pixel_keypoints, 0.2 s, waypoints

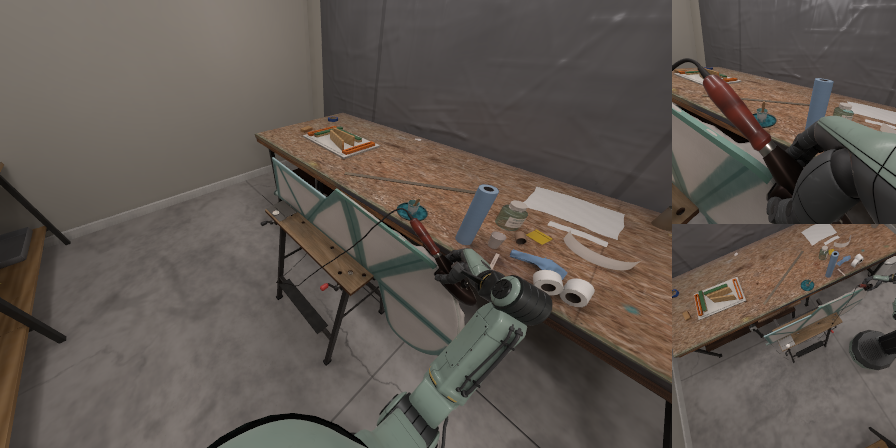R 317 144 684, -34 41 85, 58 -62 53, 41, tips 20 36 148, 27 90 149, 5 102 149, -16 97 145. Base. Head -31 40. Camera 1558, 0 -76 -65

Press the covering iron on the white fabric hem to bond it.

R641559503602582509608564497t501529489i500490498m501489499r501493499 B500500500 E500500
